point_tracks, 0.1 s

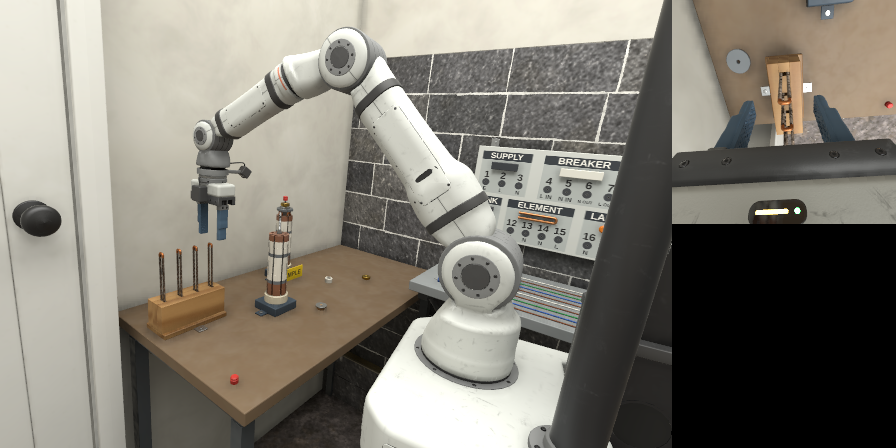R -299 18 855, -9 97 22, 80 20 -57, 62. Base. Camera 450, 9 -97 -23
0: (211.8, 181.0, 0.828)
1: (201.2, 227.1, 0.878)
2: (221.6, 234.4, 0.831)
base: (0.000, 0.000, 0.000)

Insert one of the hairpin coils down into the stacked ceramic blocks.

0: (211.6, 182.3, 0.829)
1: (201.2, 228.3, 0.879)
2: (221.5, 235.6, 0.832)
